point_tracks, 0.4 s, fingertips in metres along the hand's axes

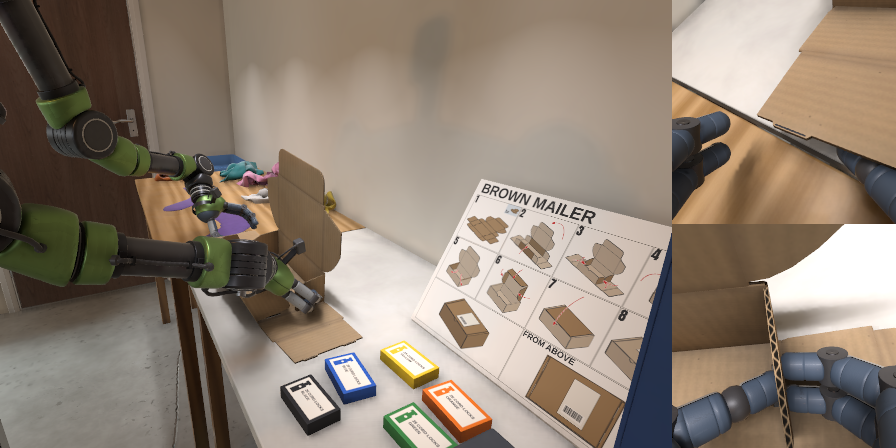R -51 152 851, 58 51 63, 51 37 -77, 0, tips 0 -8 128, 12 5 130, -12 6 130. L -259 25 1159, 79 61 0, -48 63 -61, 72, tips 0 45 145, 12 -44 146, -12 -44 147. Base. Camera 1222, -1 -95 -32
0: (269.8, 271.9, 0.775)
1: (307.8, 294.9, 0.858)
2: (312.3, 299.9, 0.843)
3 thumb: (0.000, -0.008, 0.128)
4 index: (0.012, 0.005, 0.130)
5 middle: (-0.012, 0.006, 0.130)
10: (207.6, 205.7, 1.159)
11: (231.4, 242.8, 1.131)
12: (251.8, 221.7, 1.187)
13 thumb: (0.000, 0.045, 0.145)
14 index: (0.012, -0.044, 0.146)
15 middle: (-0.012, -0.044, 0.147)
base: (0.000, 0.000, 0.000)

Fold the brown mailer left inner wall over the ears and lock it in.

0: (266.6, 270.7, 0.791)
1: (306.3, 297.8, 0.865)
2: (310.1, 302.3, 0.848)
3 thumb: (0.000, 0.006, 0.119)
4 index: (0.012, -0.007, 0.122)
5 middle: (-0.012, -0.008, 0.121)
10: (205.9, 197.0, 1.136)
11: (234.8, 228.9, 1.099)
12: (244.4, 222.8, 1.189)
14 index: (0.012, -0.044, 0.147)
